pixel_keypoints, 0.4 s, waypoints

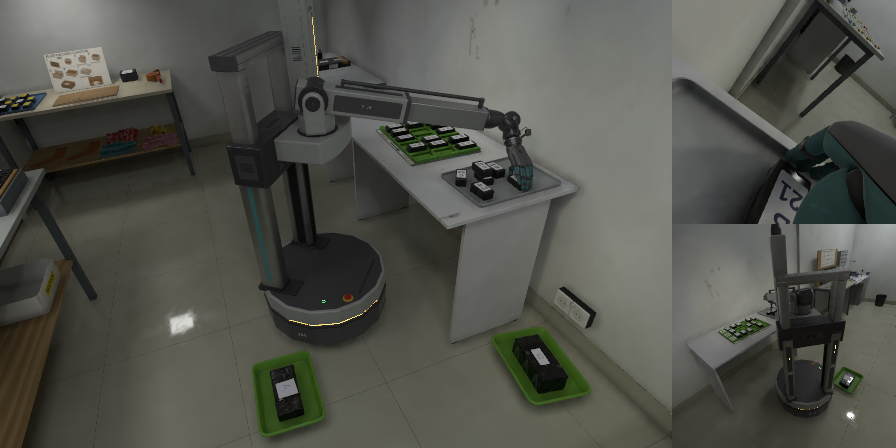R 729 -178 1619, 7 82 57, 24 54 -80, 93, tips 15 -11 121, 21 105 118, 4 107 122, -13 108 119, -28 103 97. Base. Camera 1587, -8 -82 -57

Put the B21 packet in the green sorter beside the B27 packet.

R687390500674423497689441503t500510501i500488503m500489501r500489501l500493504 B500500500
